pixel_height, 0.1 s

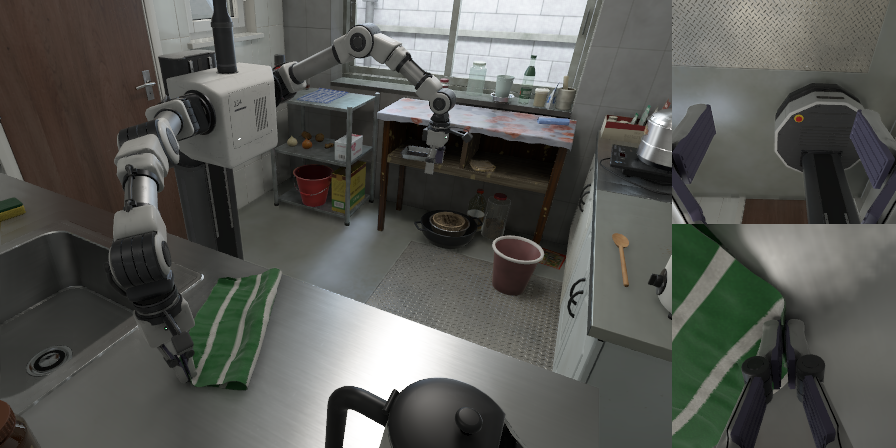R -248 565 487, 14 99 -5, -76 7 -65, 2. L 328 536 1302, 0 100 0, -48 0 -88, 96. Camera 582, 0 50 87, 100 -1 0

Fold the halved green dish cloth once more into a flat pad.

R185368018500500500498 L433167046500500500500
